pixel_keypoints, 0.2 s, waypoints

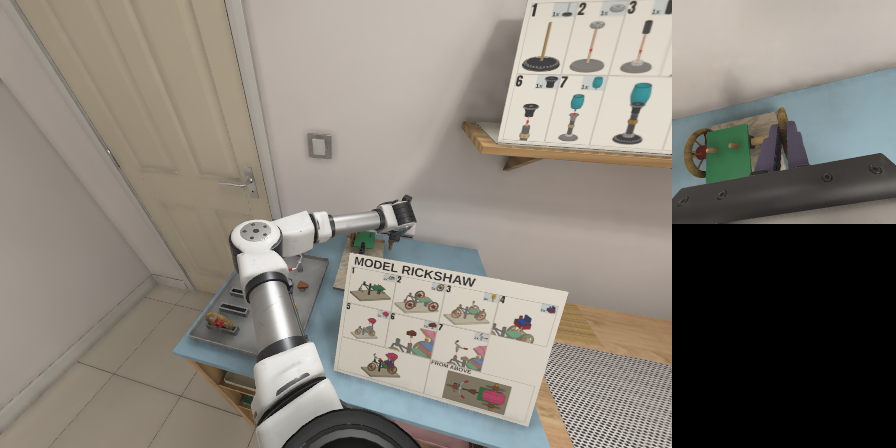R 203 33 799, 15 24 96, 97 15 -19, 9. Base. Head 9 38. Camera 626, 0 -79 -62

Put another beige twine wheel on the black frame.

R556506515550515512556517514 B500500500
